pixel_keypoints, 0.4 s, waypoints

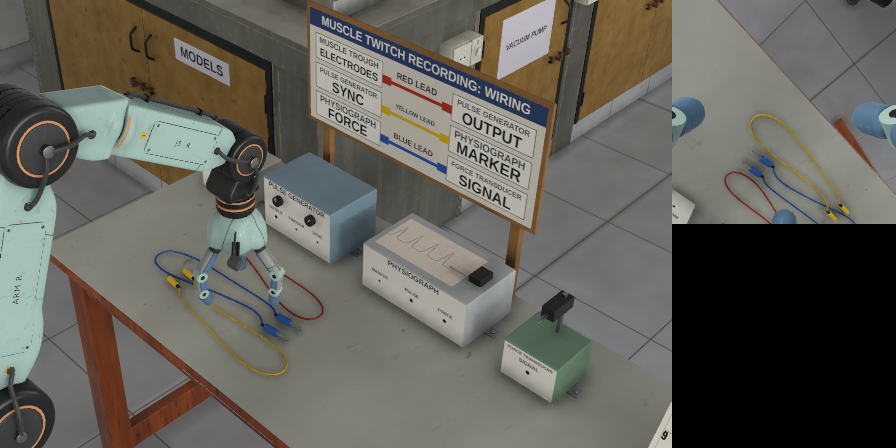R -153 96 1569, -2 81 59, -89 -28 36, 98, tips 0 -62 146, 48 28 147, -48 28 147. Base. Camera 1308, 1 -81 -59

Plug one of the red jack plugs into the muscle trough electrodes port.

R379493557406590559360568550t500513500i484491491m516491491
